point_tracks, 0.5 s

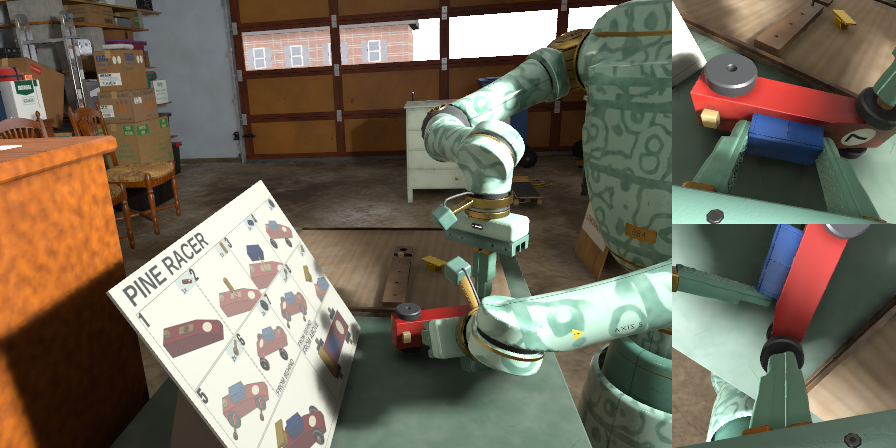R 225 97 798, 5 94 33, -69 -21 69, 0. L 166 163 767, -11 21 97, 99 -9 13, 54. Base. Camera 1175, -6 -95 -30
0: (485.8, 212.2, 0.758)
1: (487.9, 288.4, 0.791)
2: (476.3, 284.6, 0.805)
10: (478.4, 333.3, 0.650)
11: (471.9, 330.7, 0.772)
12: (423.4, 336.7, 0.762)
base: (0.000, 0.000, 0.000)

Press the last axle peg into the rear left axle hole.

0: (465.2, 180.8, 0.832)
1: (467.3, 257.1, 0.840)
2: (443.9, 248.8, 0.879)
10: (477.9, 333.7, 0.651)
11: (468.3, 332.2, 0.772)
12: (426.3, 337.0, 0.763)
